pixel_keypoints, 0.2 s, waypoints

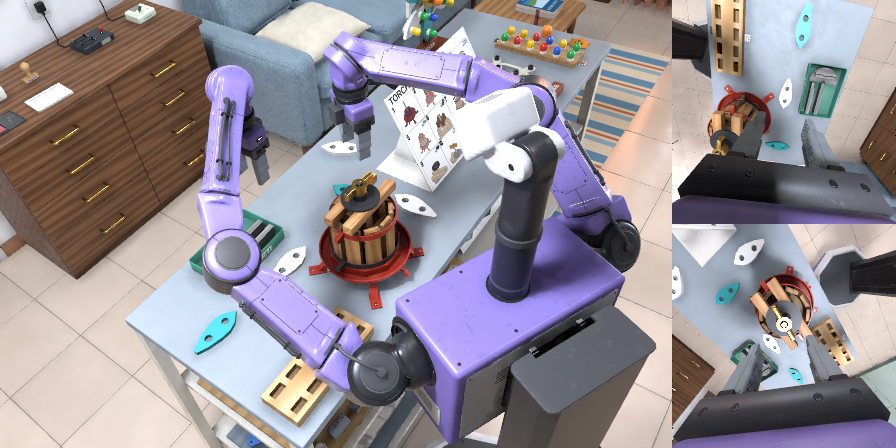R 41 -168 1266, 9 68 73, 47 62 -63, 60. L -175 -108 1254, 10 68 73, -80 -39 47, 52. Base. Camera 1206, -10 -68 -73

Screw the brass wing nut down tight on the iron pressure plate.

R512291482507350483528379483 L404353500403413500428430500 B500500500
